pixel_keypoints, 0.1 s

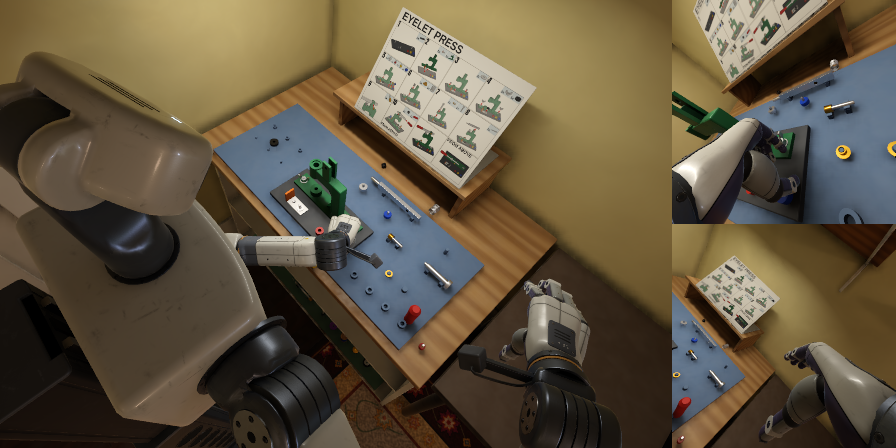R 288 152 581, 11 22 97, 45 -88 15, 96, tips 15 -12 123, 21 106 124, 4 106 125, -13 107 122, -28 104 102. L 38 45 1037, 1 37 93, -32 88 -35, 23, tips 15 -21 124, 15 -73 126, 6 -43 74, -10 -40 66, -22 -39 59. Base. Camera 961, 5 -52 -86

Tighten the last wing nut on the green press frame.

R716647500t500500500i500500500m500500500r500500500l500500500 L513497502509529503514513500t500500500i500501499m500500500l500500500 B500500500
